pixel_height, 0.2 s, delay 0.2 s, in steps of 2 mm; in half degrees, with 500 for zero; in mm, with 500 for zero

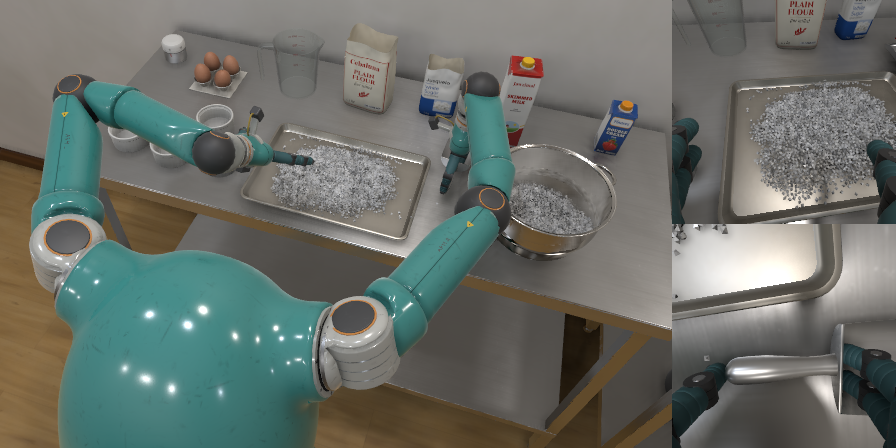R 287 932 907, -8 100 -1, 41 4 91, 85, tips 0 -53 145, 12 49 147, -12 49 147. L -105 815 855, 37 61 70, 88 1 -47, 126, tips 0 75 145, 12 -74 147, -12 -74 147. Camera 1866, 2 78 63, 100 -2 0

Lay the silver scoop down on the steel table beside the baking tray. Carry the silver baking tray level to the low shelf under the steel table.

R450173466500500500513t500492500i500508500m500508500 L275147526
